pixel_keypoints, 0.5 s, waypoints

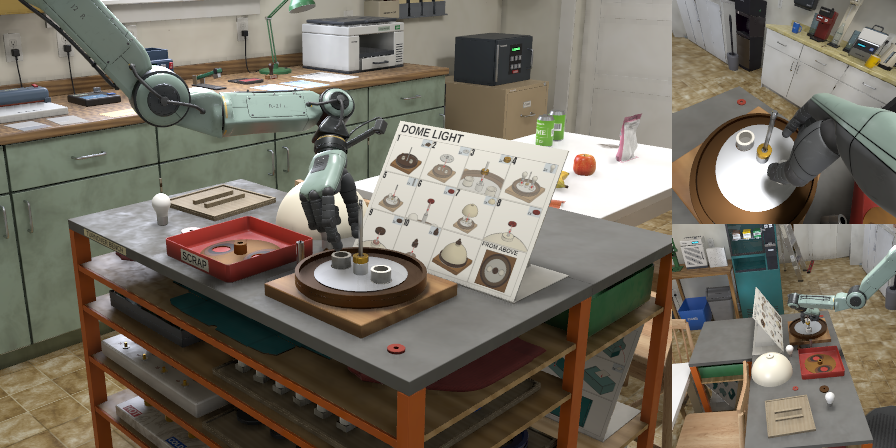R 19 22 1492, 30 94 13, -50 27 -82, 34, tips 20 19 149, 20 93 150, 8 53 89, -13 48 79. Base. Camera 606, -1 -95 -31

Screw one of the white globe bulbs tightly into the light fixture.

R462412522481494533482504525t500499500i500500500m500500500r500500500 B500500500
